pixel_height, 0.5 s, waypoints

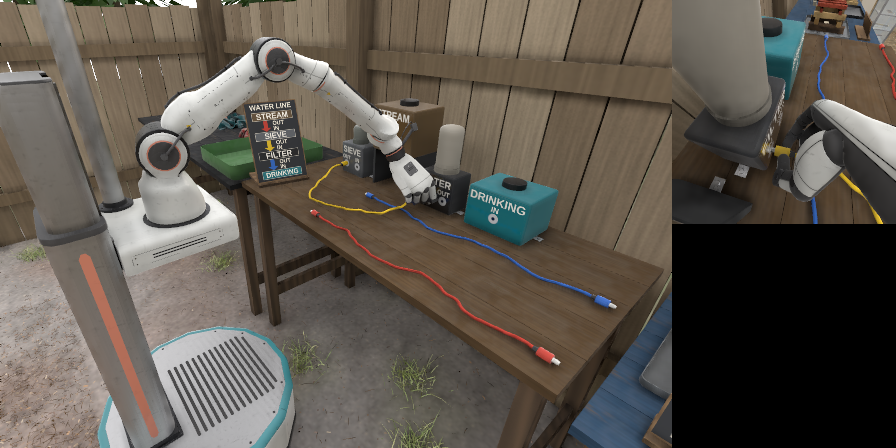R 300 543 1186, 24 86 45, 54 26 -80, 2, tips 24 51 153, 25 83 156, 9 64 89, -14 62 79, -31 60 72. Base. Camera 579, 0 48 88, 100 1 0

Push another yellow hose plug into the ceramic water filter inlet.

R421197036500504499498t504523488i505476485m500499500r500500500l501500500 B500500500
